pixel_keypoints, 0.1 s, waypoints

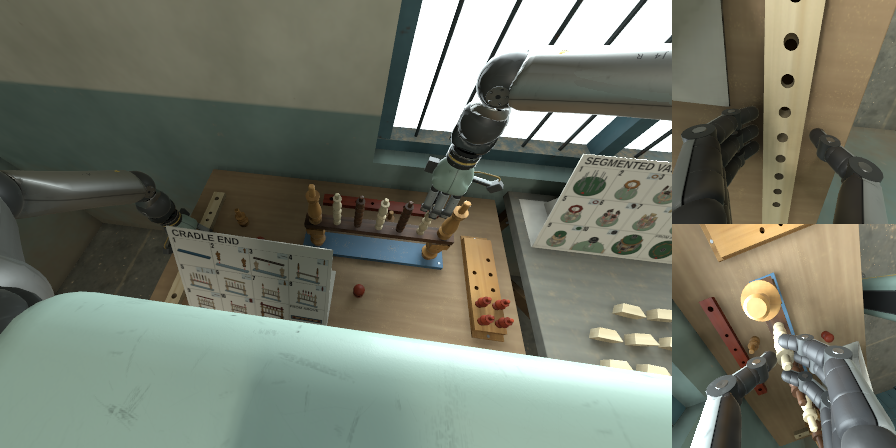R 242 -41 634, -5 58 81, -39 74 -55, 17, tips 0 -17 145, 23 3 142, 0 19 147, -23 3 142. L -477 63 889, 3 50 87, -99 -9 9, 58, tips 0 39 145, 23 -37 146, 0 -37 147, -23 -36 147. Base. Head 8 60. Camera 1543, 0 -50 -87

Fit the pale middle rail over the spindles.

R616419501598469494596479507t500505498i500501500m500492498r500501500 L342500499352524499370527500t500494500i500503500m500503500r500503500 B500500500
